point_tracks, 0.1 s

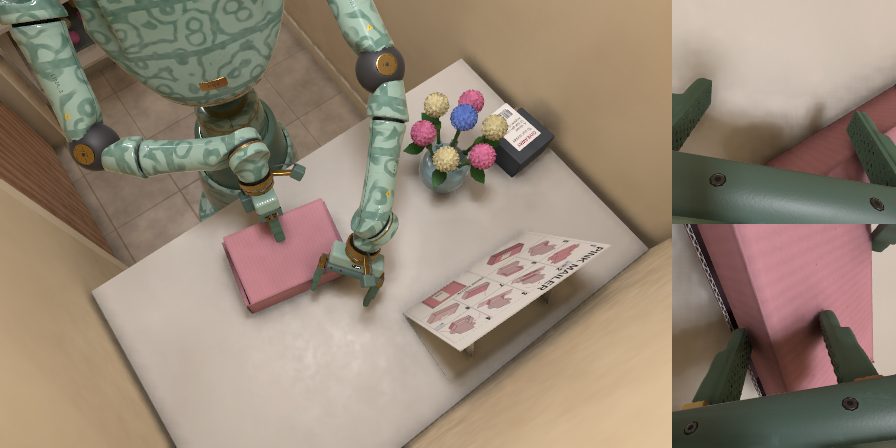R -132 5 1099, 19 68 71, 35 63 -69, 56. L 11 149 1108, -30 73 62, -95 -30 -11, 109. Base. Camera 1148, -1 -35 -94
0: (258.1, 185.0, 1.014)
1: (269.8, 214.7, 1.125)
2: (279.1, 236.8, 1.073)
10: (358.4, 253.3, 1.034)
11: (311.9, 282.6, 1.101)
12: (367.9, 299.7, 1.115)
base: (0.000, 0.000, 0.000)

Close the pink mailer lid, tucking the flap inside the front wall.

0: (257.9, 184.9, 1.026)
1: (269.6, 215.2, 1.136)
2: (278.6, 236.4, 1.083)
10: (358.2, 253.4, 1.035)
11: (311.7, 282.5, 1.102)
12: (367.8, 299.8, 1.116)
